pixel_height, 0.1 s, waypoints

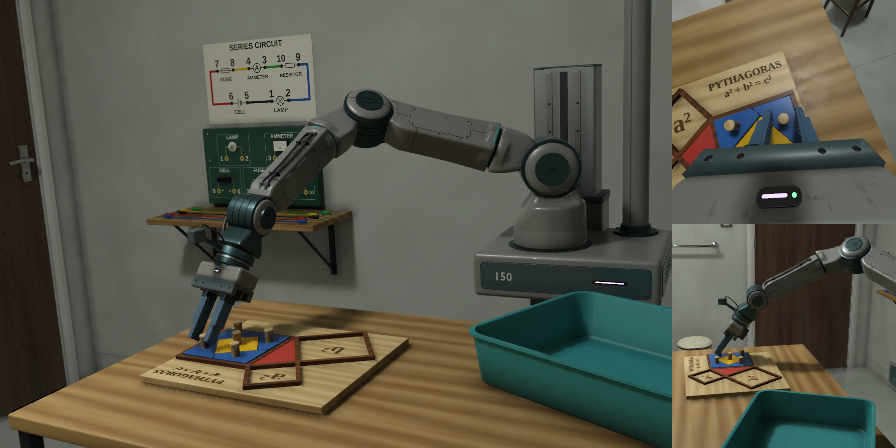R -248 397 1212, -38 82 -42, -73 1 68, 32. Base. Camera 443, -1 18 98, 100 6 0

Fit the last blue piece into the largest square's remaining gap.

R203316075501501500500 B500500500
